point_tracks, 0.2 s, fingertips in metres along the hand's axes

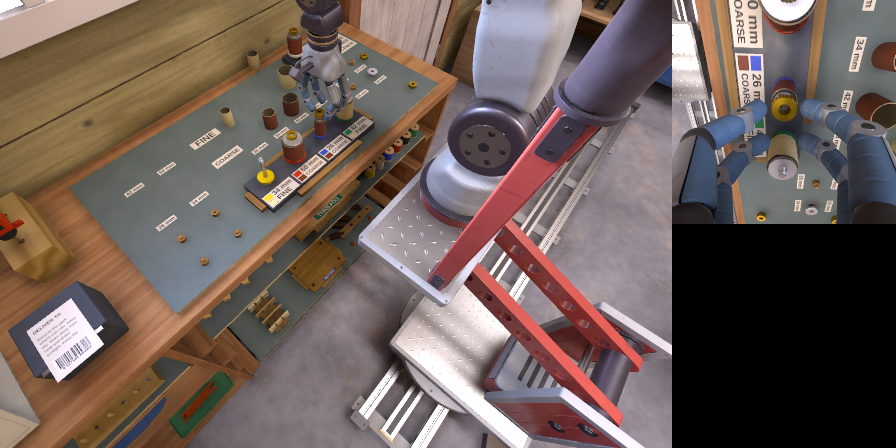R -26 -278 740, 0 49 87, -78 -54 31, 29, tips 19 -23 147, 18 22 147, -18 22 147, -18 -22 147. Base. Camera 1444, 1 -49 -87
0: (322.2, 56.4, 0.635)
1: (331.9, 109.6, 0.732)
2: (315.9, 100.7, 0.747)
3 thumb: (0.019, -0.023, 0.147)
4 index: (0.018, 0.022, 0.147)
5 middle: (-0.018, 0.022, 0.147)
6 ring: (-0.018, -0.022, 0.147)
base: (0.000, 0.000, 0.000)

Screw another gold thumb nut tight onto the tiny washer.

0: (318.2, 55.1, 0.637)
1: (330.6, 105.1, 0.740)
2: (310.3, 102.5, 0.744)
4 index: (0.018, 0.023, 0.147)
5 middle: (-0.018, 0.021, 0.147)
6 ring: (-0.018, -0.022, 0.146)
base: (0.000, 0.000, -0.001)
